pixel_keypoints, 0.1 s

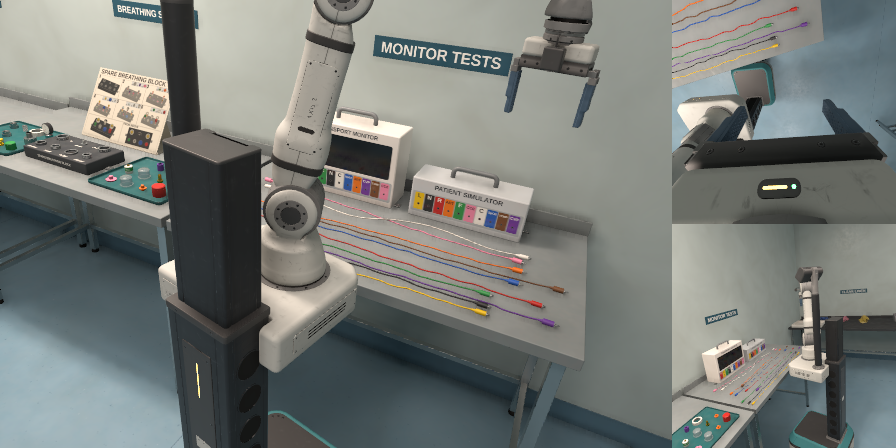R 369 -199 865, -7 88 47, 80 33 -49, 110. Base. Camera 1557, 7 -88 -47

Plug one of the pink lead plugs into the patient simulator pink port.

R724227501669321501742345501 B508503542
